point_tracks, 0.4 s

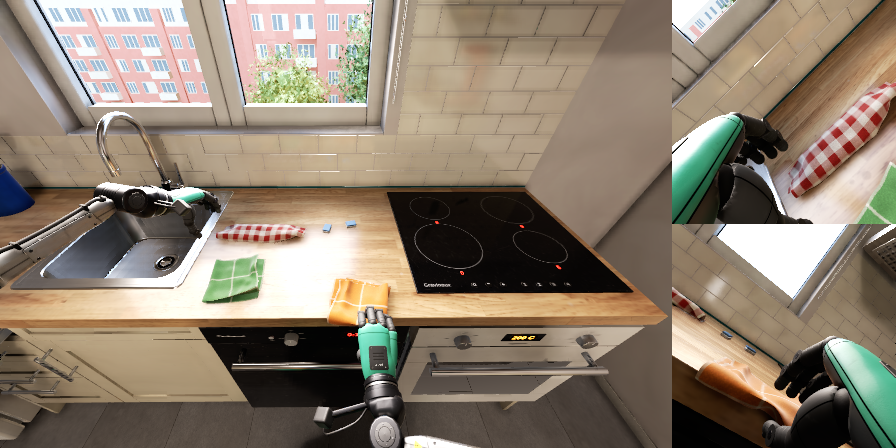R 64 238 587, -1 4 100, 0 -100 4, 32, tips 15 23 124, 21 70 125, 4 70 125, -12 70 122, -28 73 110. L -346 -8 682, 6 61 79, -24 78 -58, 73, tips 15 -3 125, 21 -90 125, 4 -91 126, -13 -91 122, -28 -93 108. Base. Head 0 39. Camera 733, 0 -77 -63
0: (370.4, 349.4, 0.467)
1: (362.6, 337.2, 0.586)
2: (362.5, 314.4, 0.588)
3: (0.015, 0.023, 0.124)
4: (0.021, 0.070, 0.125)
5: (0.004, 0.070, 0.125)
6: (-0.012, 0.070, 0.122)
7: (-0.028, 0.073, 0.110)
10: (182.4, 187.8, 0.587)
11: (196.7, 233.7, 0.655)
12: (215.2, 207.2, 0.709)
13: (0.015, -0.003, 0.125)
14: (0.021, -0.090, 0.125)
15: (0.004, -0.091, 0.126)
16: (-0.013, -0.091, 0.122)
17: (-0.028, -0.093, 0.108)
base: (0.000, 0.000, 0.000)
head: (0.001, 0.680)

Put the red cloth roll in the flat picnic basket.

0: (372.6, 339.5, 0.441)
1: (364.2, 336.9, 0.554)
2: (363.8, 312.1, 0.563)
4: (0.021, 0.071, 0.125)
5: (0.005, 0.070, 0.125)
6: (-0.013, 0.070, 0.122)
7: (-0.028, 0.072, 0.109)
10: (182.4, 187.8, 0.587)
11: (196.7, 233.6, 0.655)
12: (215.2, 207.2, 0.709)
15: (0.004, -0.090, 0.126)
head: (0.003, 0.681)
